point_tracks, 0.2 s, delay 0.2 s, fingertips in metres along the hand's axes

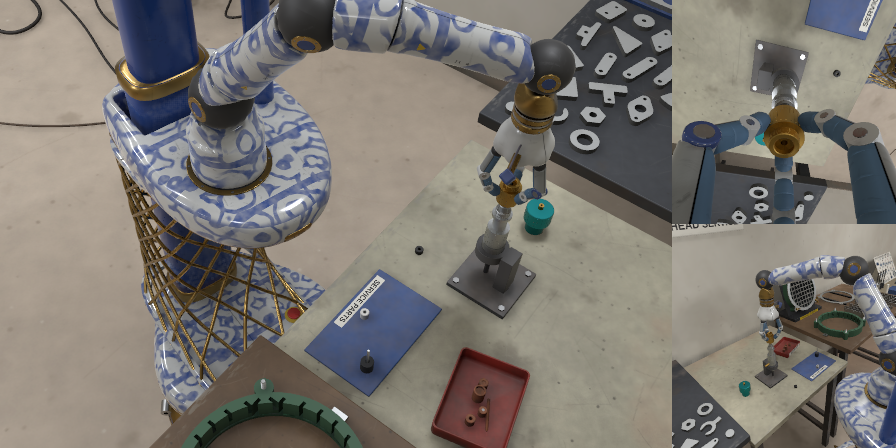R 280 -58 1286, -3 62 79, -57 -66 50, 29, tips 0 -22 146, 19 12 146, -20 11 146. Base. Camera 1213, 2 -62 -78
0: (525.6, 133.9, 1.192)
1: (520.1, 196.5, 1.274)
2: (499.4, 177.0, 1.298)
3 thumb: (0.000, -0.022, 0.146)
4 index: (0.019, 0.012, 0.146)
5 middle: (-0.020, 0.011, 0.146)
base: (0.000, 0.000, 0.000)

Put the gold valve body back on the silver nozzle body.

0: (523.9, 137.1, 1.196)
1: (515.7, 196.3, 1.282)
2: (501.4, 182.8, 1.299)
3 thumb: (0.000, -0.006, 0.139)
4 index: (-0.001, -0.002, 0.135)
5 middle: (0.000, 0.000, 0.135)
